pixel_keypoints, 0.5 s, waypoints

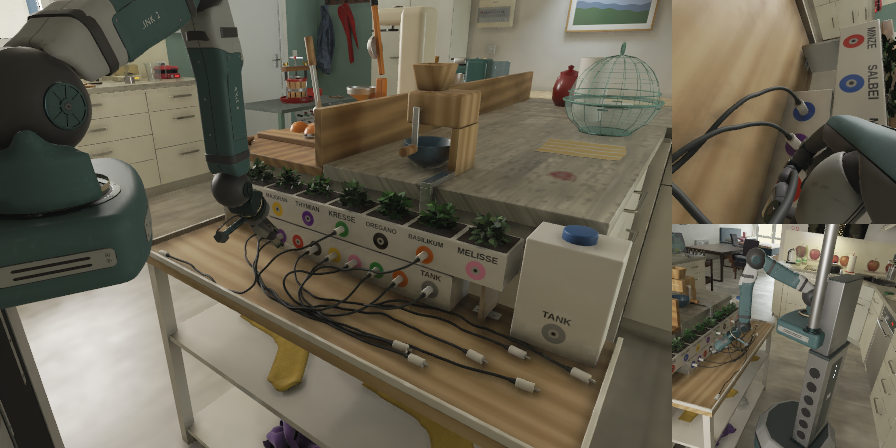R -131 50 1033, 58 69 44, -34 -29 90, 0, tips 19 40 105, 19 54 107, 7 45 65. Base. Camera 504, -1 -92 -39

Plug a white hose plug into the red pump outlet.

R416441419453502417452498419t503524482i506475481m500500499 B500500500
